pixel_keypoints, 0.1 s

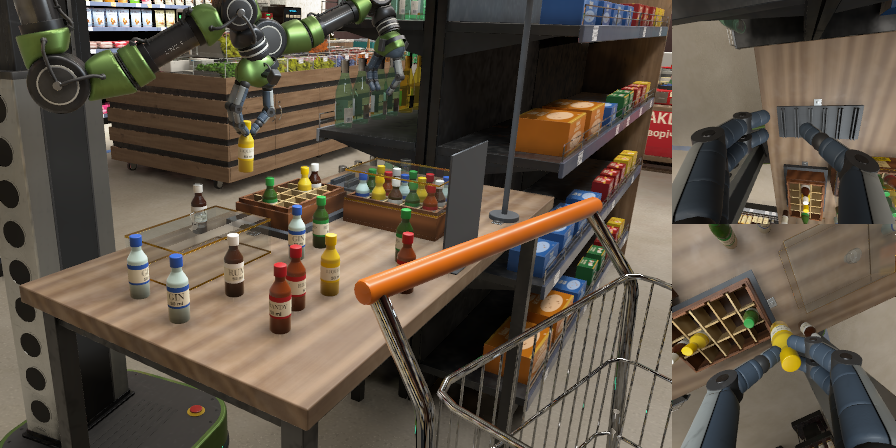R -180 -197 1248, -19 95 25, -76 2 -65, 5, tips 0 -10 145, 12 12 146, -12 12 146. L 129 -380 1694, -15 90 42, 73 38 -57, 32, tips 0 26 145, 12 -24 147, -12 -24 147. Base. Camera 1283, 3 -95 -32

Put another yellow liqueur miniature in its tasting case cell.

R428288545424373540417371543t500512495i500489495m500491496 L553230500553300498537291501t500500500i500499500m500500500 B500500500
